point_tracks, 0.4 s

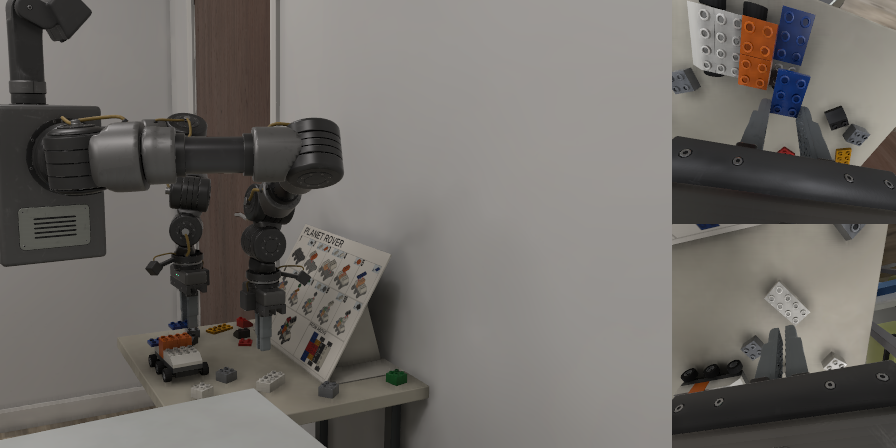R -147 243 1462, -1 99 16, 51 15 -85, 6. L -328 215 1611, 0 99 16, -51 -14 85, 31. Base. Camera 571, 1 -99 -16
0: (262.4, 285.0, 1.443)
1: (259.9, 340.7, 1.473)
2: (265.2, 344.3, 1.451)
10: (186.7, 266.6, 1.591)
11: (184.6, 316.1, 1.632)
12: (192.3, 321.9, 1.589)
base: (0.000, 0.000, 0.000)

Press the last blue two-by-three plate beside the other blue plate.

0: (262.5, 285.0, 1.443)
1: (259.7, 340.5, 1.474)
2: (265.5, 344.4, 1.451)
10: (187.6, 273.4, 1.587)
11: (185.8, 323.5, 1.623)
12: (192.0, 328.2, 1.590)
